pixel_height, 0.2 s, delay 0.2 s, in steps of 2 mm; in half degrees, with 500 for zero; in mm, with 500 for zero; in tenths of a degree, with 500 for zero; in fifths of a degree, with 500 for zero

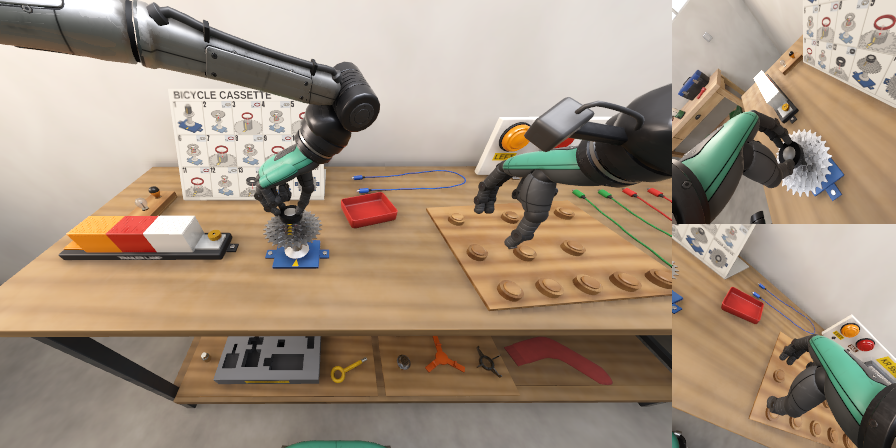R 245 222 255, 1 100 1, 0 -1 100, 60, tips 15 9 124, 24 84 125, 6 85 125, -10 40 66, -22 39 59. L -87 259 337, -2 100 1, 99 2 -14, 24, tips 13 -29 123, 24 -67 124, 5 -71 125, -10 -42 56, -22 -41 51. Base. Head 0 33. Camera 1276, 0 67 75, 100 0 0

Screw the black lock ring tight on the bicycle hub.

R497220527500500500501t500500500i500500500m500500500r500500500l500500499 L289209506499516500485t505471488i497513496m500517493r500498499l500499499 B500500500
